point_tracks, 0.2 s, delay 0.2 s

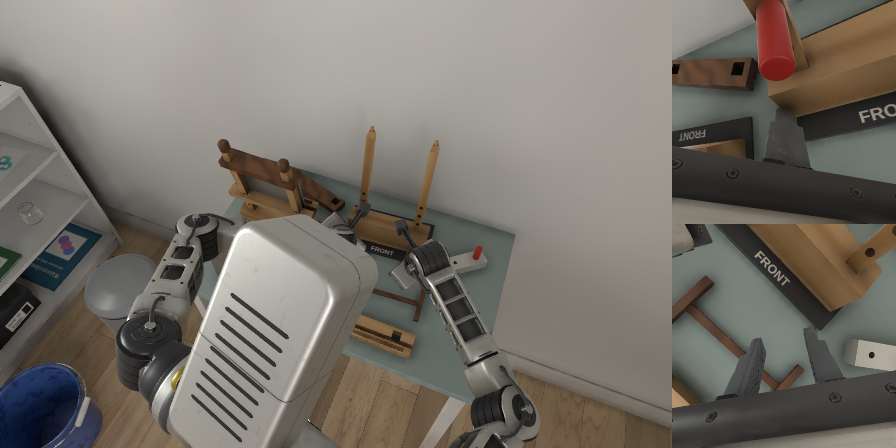R 164 101 1087, -5 16 99, 77 -62 14, 42. L 25 16 1186, 8 -13 99, 66 75 4, 0. Base. Camera 1006, -1 -59 -80
0: (418.0, 262.8, 0.969)
1: (396.2, 275.4, 1.082)
2: (416.3, 258.3, 1.091)
10: (341.5, 236.7, 1.068)
11: (347.5, 232.3, 1.187)
12: (342.2, 226.3, 1.186)
base: (0.000, 0.000, 0.000)

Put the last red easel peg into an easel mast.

0: (423.0, 269.5, 0.959)
1: (405.6, 285.0, 1.073)
2: (419.6, 262.1, 1.082)
10: (341.3, 237.4, 1.069)
11: (347.4, 232.8, 1.188)
12: (342.1, 226.8, 1.188)
